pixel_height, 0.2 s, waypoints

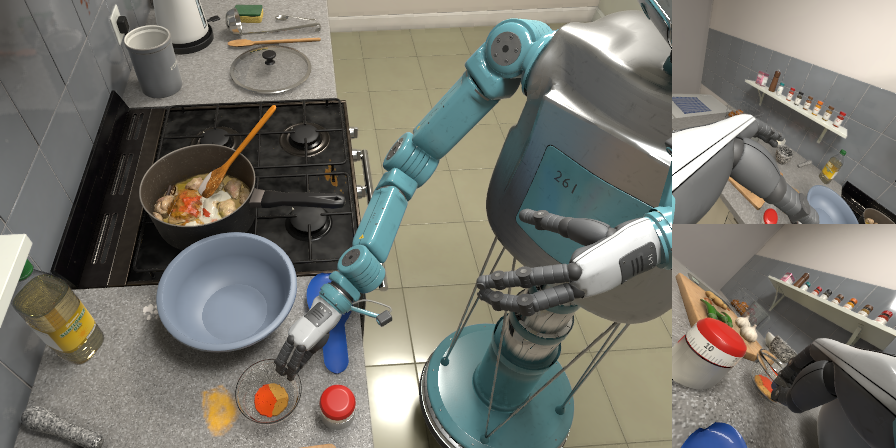R -86 896 400, -40 82 -41, -57 -57 -59, 0, tips 15 41 124, 21 52 125, 5 53 125. L 188 465 346, -75 44 49, 55 2 83, 96, tips 15 12 123, 21 -106 124, 4 -106 125. Camera 941, -1 77 64, 100 1 0

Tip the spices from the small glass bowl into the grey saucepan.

R288354110500499500501t505534481i498476487m499487493 L510249476
